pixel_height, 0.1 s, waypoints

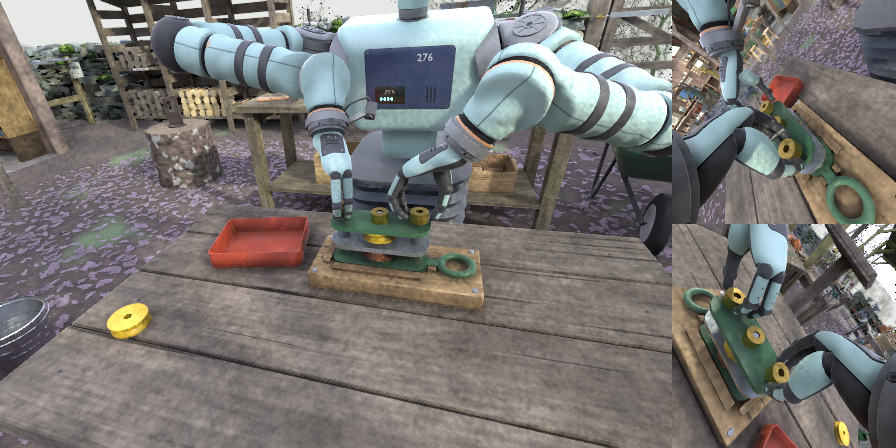R -6 252 485, 0 100 1, 7 1 -100, 30, tips 13 19 104, 18 61 105, 3 61 105. L 110 252 451, 1 100 0, 95 0 -31, 30, tips 13 -19 104, 18 -61 105, 4 -61 105. Base. Camera 377, -3 50 86, 100 7 0

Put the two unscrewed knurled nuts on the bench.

R342206125499549501489t500506499i500496500m500498499 L419211125500549500489t500494499i499504500m500502500 B500501500
